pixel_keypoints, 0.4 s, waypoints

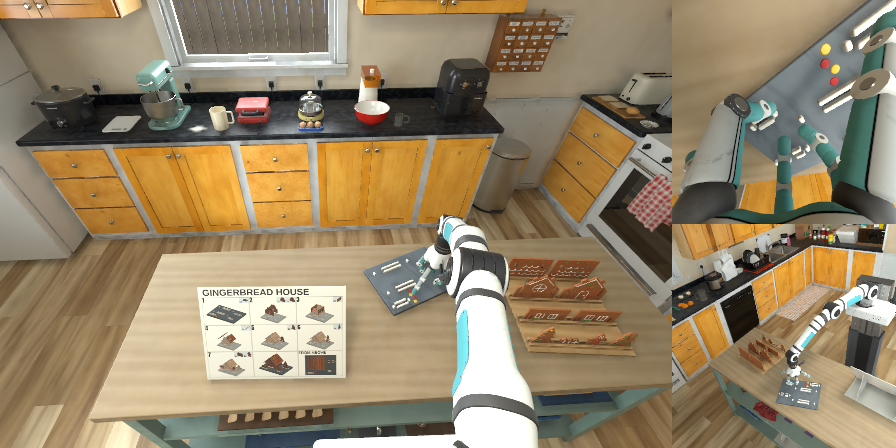R 358 191 1179, -1 73 69, -42 -63 66, 40, tips 0 -29 147, 113 -37 129, 16 22 147, -16 22 147, -112 -37 129. Base. Camera 1876, 0 -73 -68

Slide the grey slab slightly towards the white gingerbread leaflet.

R604543502601583504593568498t500503500i500500500m499499500r501500500l500500500 B500501500
